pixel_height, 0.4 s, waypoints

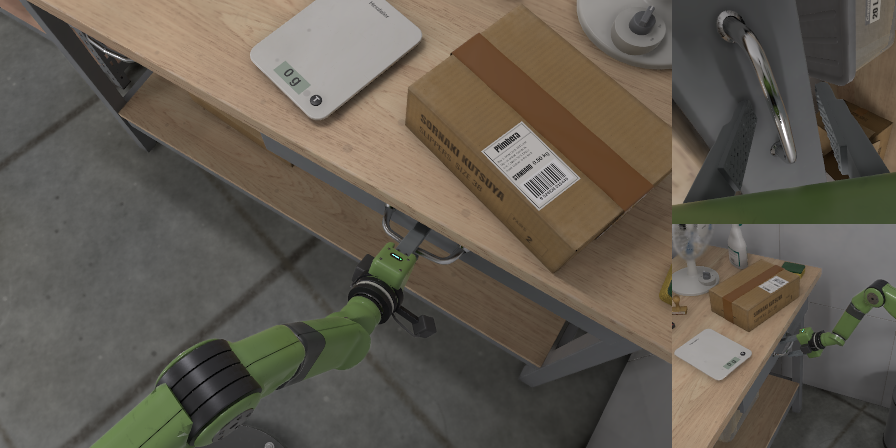R 65 853 289, 47 51 72, -27 86 -43, 55. Camera 891, -7 93 35, 100 7 0

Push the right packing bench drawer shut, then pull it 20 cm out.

R430219040501500500501
